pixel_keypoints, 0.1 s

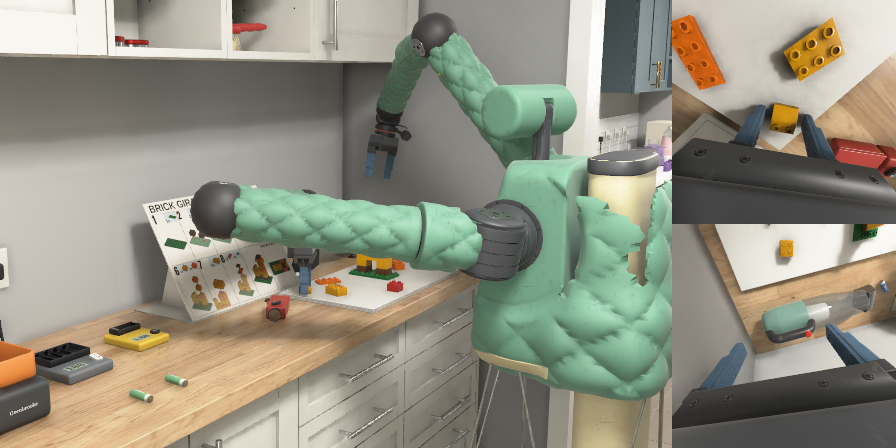R 131 -155 2641, -17 98 12, -52 2 -86, 110. L -78 161 2180, -1 98 18, -8 18 -98, 50. Camera 576, 0 -98 -18

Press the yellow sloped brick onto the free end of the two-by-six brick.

R548367500551425500531423500 L469524500
